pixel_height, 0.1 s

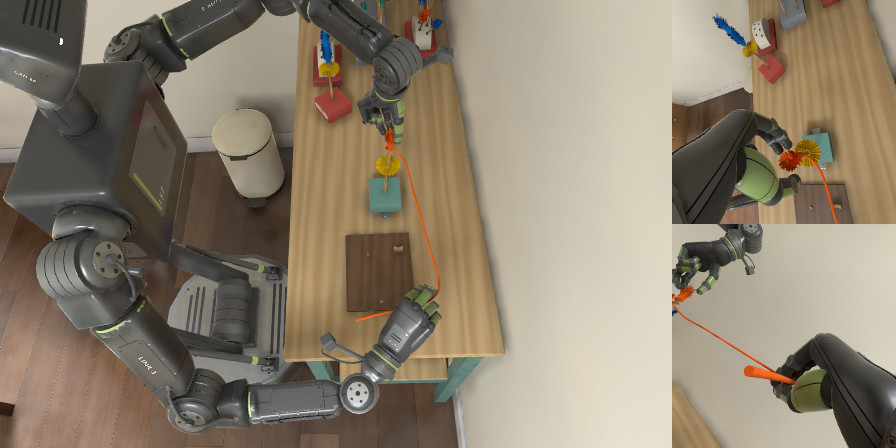R 106 857 315, 58 44 68, 29 -90 34, 0, tips 15 43 124, 23 49 125, 6 48 125, -10 43 56, -22 42 51. L 57 776 644, 13 94 -31, 40 -34 -85, 34, tips 15 -22 124, 23 -70 125, 6 -71 125, -10 -41 63, -21 -39 57. Base. Camera 1056, -7 87 48, 100 8 0

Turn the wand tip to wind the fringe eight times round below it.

R425293199t502515494i498492497m499493496r500500500l500500500 L391130284500513500501t500501500i500500500m500499500r500500502l500500502 B500500500
